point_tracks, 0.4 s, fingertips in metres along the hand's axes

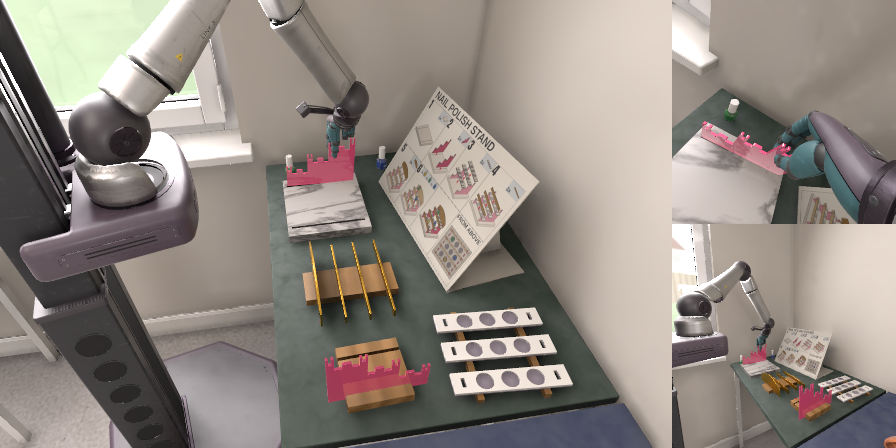R -5 -191 1209, -5 73 68, -12 -68 73, 0, tips 15 38 124, 24 53 125, 6 54 125, -10 43 56, -22 42 51. Base. Camera 1544, -3 -75 -67
0: (335.3, 108.7, 1.128)
1: (333.7, 152.2, 1.202)
2: (332.8, 147.9, 1.217)
3 thumb: (0.015, 0.038, 0.124)
4 index: (0.024, 0.053, 0.125)
5 middle: (0.006, 0.054, 0.125)
6 ring: (-0.010, 0.043, 0.056)
7 little: (-0.022, 0.042, 0.051)
base: (0.000, 0.000, 0.000)

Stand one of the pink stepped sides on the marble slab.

0: (331.4, 111.6, 1.131)
1: (331.8, 154.7, 1.206)
2: (331.0, 150.4, 1.220)
3 thumb: (0.017, 0.051, 0.119)
4 index: (0.022, 0.046, 0.122)
5 middle: (0.006, 0.049, 0.122)
6 ring: (-0.011, 0.043, 0.055)
7 little: (-0.021, 0.041, 0.052)
